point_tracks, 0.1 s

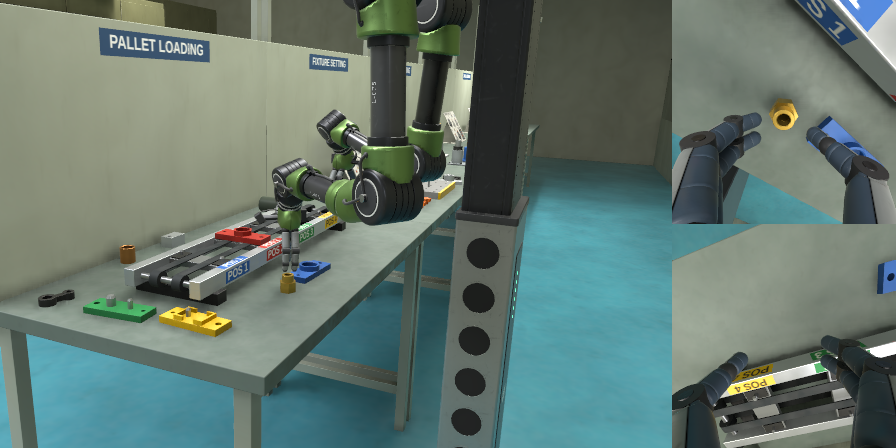R 22 -87 1826, -4 97 24, -57 18 -80, 80, tips 0 -49 145, 12 48 147, -12 48 147. L -119 92 1445, -3 97 25, -17 -25 95, 49, tips 0 34 146, 12 -33 147, -12 -33 147. Base. Camera 525, 3 -97 -24
0: (343.6, 157.6, 1.797)
1: (350.6, 193.2, 1.866)
2: (333.0, 197.7, 1.786)
3: (0.000, -0.049, 0.145)
4: (0.012, 0.048, 0.147)
5: (-0.012, 0.048, 0.147)
10: (288.3, 213.3, 1.416)
11: (286.3, 255.7, 1.478)
12: (288.9, 264.3, 1.412)
13: (0.000, 0.034, 0.146)
14: (0.012, -0.033, 0.147)
15: (-0.012, -0.033, 0.147)
base: (0.000, 0.000, 0.000)

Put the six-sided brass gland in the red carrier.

0: (343.4, 157.5, 1.796)
1: (350.4, 193.1, 1.865)
2: (332.8, 197.6, 1.785)
3: (0.000, -0.050, 0.145)
10: (287.5, 213.6, 1.415)
11: (285.6, 256.0, 1.478)
12: (288.2, 264.6, 1.411)
